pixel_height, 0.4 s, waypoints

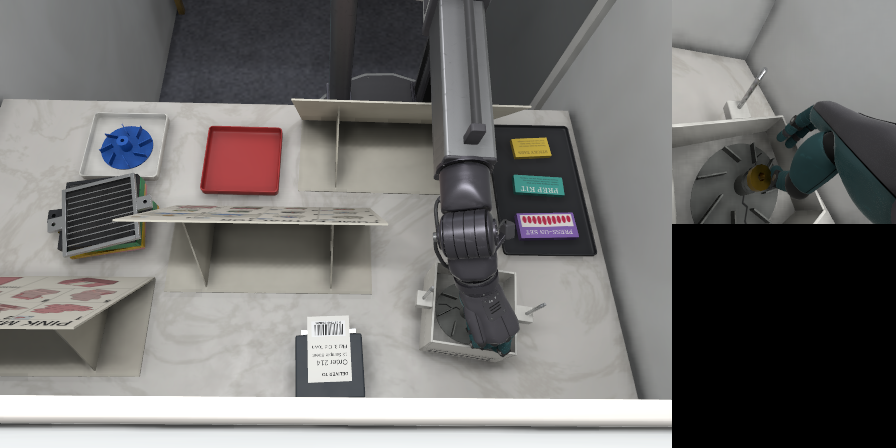R 278 790 149, 1 100 -4, 53 -4 -85, 34, tips 12 26 121, 23 75 123, 6 75 123, -8 31 78, -18 32 70. Base. Camera 902, 2 92 40, 100 -3 0

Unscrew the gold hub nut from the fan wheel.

R492320112500500500503t506497501i501500500m500501500r500500500l500500500 B500500500
